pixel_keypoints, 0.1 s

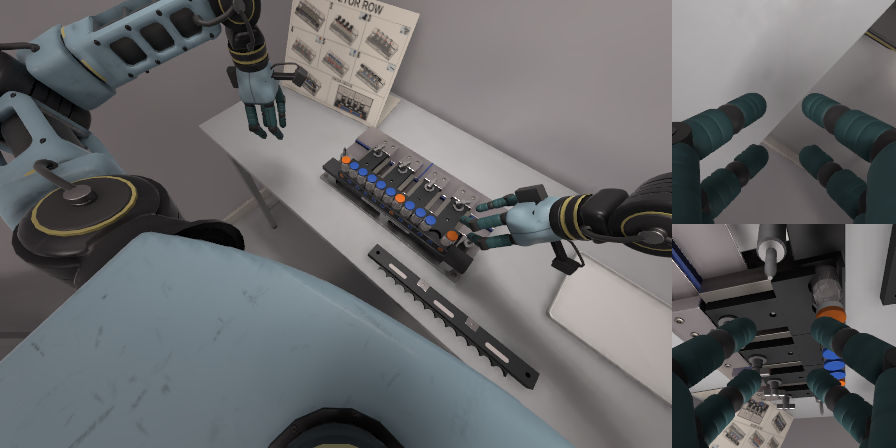R 278 -4 436, -26 3 96, -84 49 -24, 31, tips 19 -24 131, 19 24 131, -19 23 131, -19 -23 131. L -141 -216 500, 0 44 90, -7 90 -44, 20, tips 19 18 131, 19 -18 131, -19 -18 131, -19 18 131. Base. Camera 549, 0 -44 -90

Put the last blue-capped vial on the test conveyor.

R768532466694515476673528486t500499500i500500500m500500500r500500500 L419271499434362503438347497i500500501m500500500r500500500 B500500500
